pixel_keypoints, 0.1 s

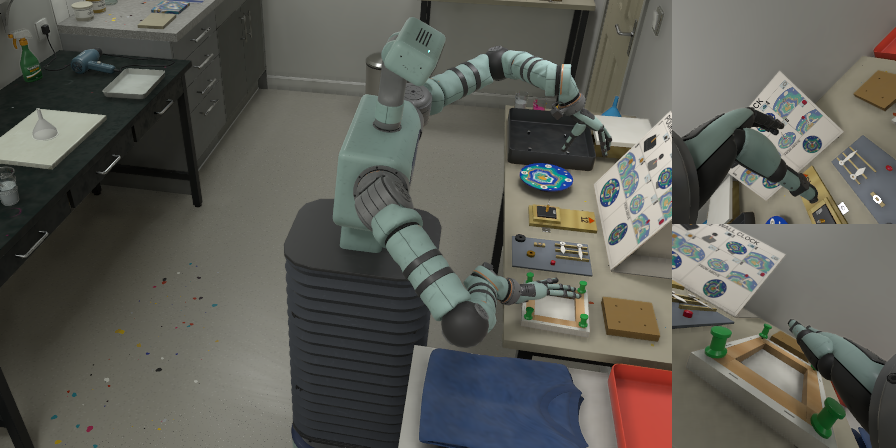R 515 198 1677, 47 51 72, 88 -26 -40, 25, tips 46 87 63, 22 120 81, 3 128 86. L 634 -189 1713, 0 82 58, -98 -11 16, 81, tips 13 10 103, 18 -89 104, 3 -90 105. Base. Camera 2005, 0 -82 -58

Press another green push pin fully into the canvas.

R692568519697603517712599519t500500501i501499501m500500501 L756324500725386500766391500 B500500500
